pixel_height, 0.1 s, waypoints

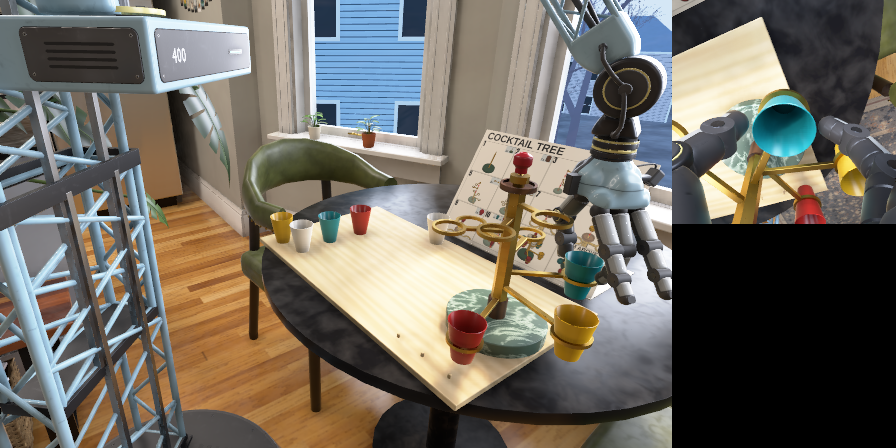R 414 351 634, 0 100 0, 17 0 -98, 66, tips 0 -46 176, 30 125 157, 0 44 178, -30 120 161. Base. Camera 513, 0 41 91, 100 1 0

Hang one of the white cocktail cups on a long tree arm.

R584245184500500500501t500500500i500499500m500500500r500506495 B500500500
